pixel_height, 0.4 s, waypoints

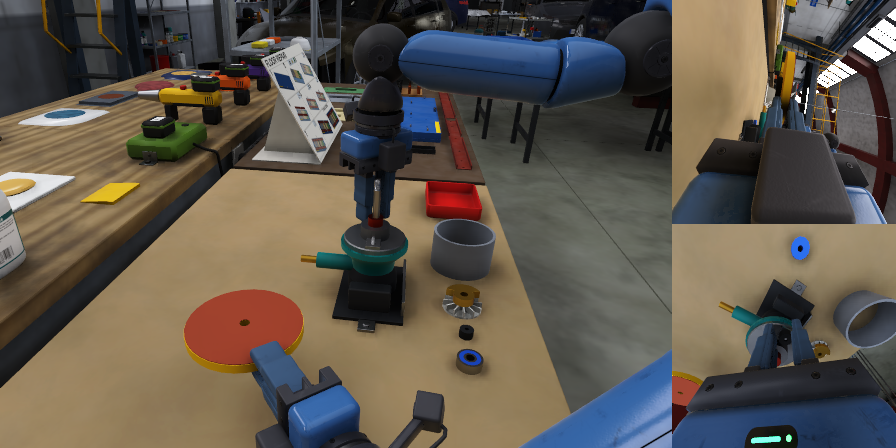R 61 296 643, 0 100 0, 84 0 54, 24. L -60 321 342, -51 0 86, 0 -100 0, 10. Base. Camera 416, 1 44 90, 100 -1 0

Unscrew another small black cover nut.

R376209121500569500500 L268363095500500500490 B500500500
